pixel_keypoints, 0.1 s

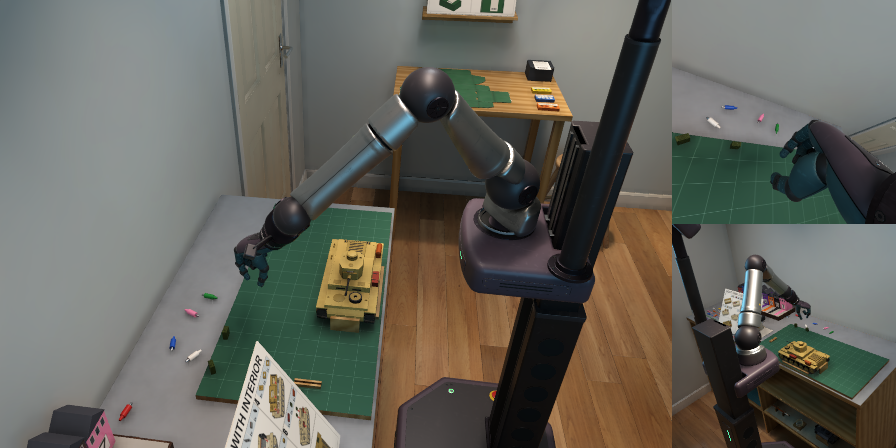R -189 124 1277, 1 82 57, -83 -32 46, 14, tips 15 27 124, 15 67 126, 6 43 74, -10 40 66, -22 39 59. Base. Camera 1010, 0 -82 -58

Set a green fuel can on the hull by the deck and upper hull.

R390529494401594497391589492t500500500i500500499m500500500r500500499l500500500 B500500500
